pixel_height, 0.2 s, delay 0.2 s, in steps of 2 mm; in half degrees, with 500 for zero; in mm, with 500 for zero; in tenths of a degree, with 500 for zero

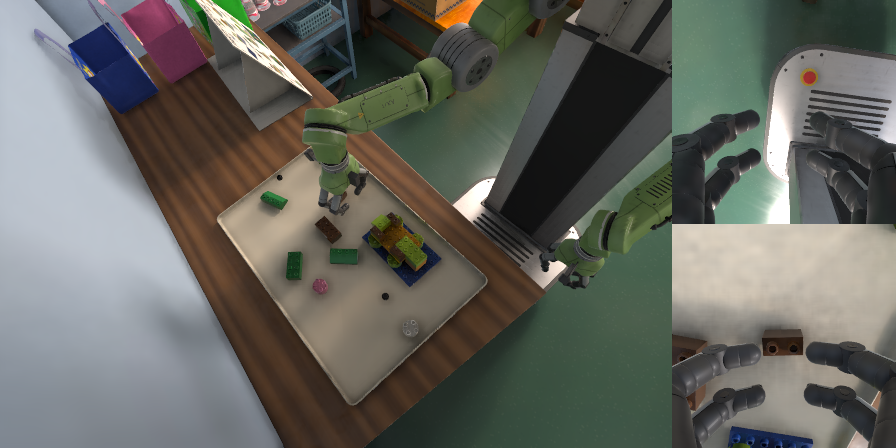R -99 732 425, 1 100 0, 60 0 80, 31, tips 18 -24 131, 18 24 131, -18 23 130, -18 -23 130. L 436 957 282, 0 100 0, -71 0 70, 40, tips 18 28 146, 18 -28 146, -18 -28 146, -18 28 146. Base. Camera 1516, -15 89 43, 99 17 0

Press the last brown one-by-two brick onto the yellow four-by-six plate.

R345198389500500500490t500505500i500495500m500495500r500505500 L559269280500500500501t500500500i500499500m500499500r500501500 B500500500
